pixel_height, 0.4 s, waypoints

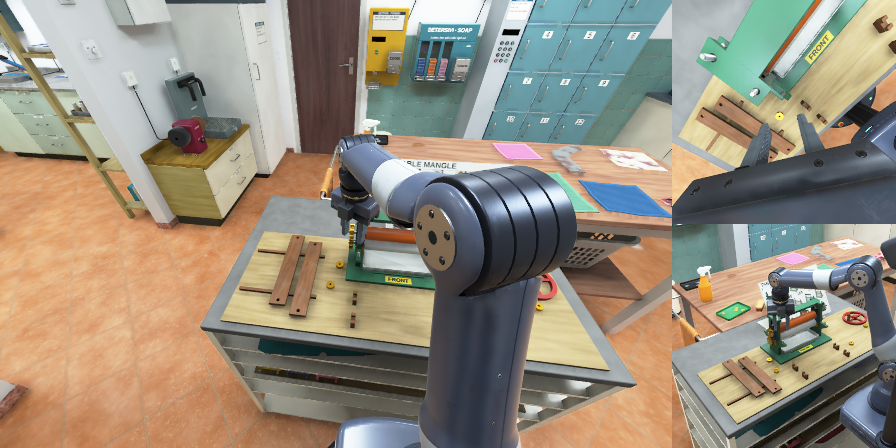R 44 456 480, 0 100 0, 76 -1 -65, 39. Base. Camera 662, 0 66 75, 100 0 0

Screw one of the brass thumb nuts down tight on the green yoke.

R333260125500448501500 B500500500
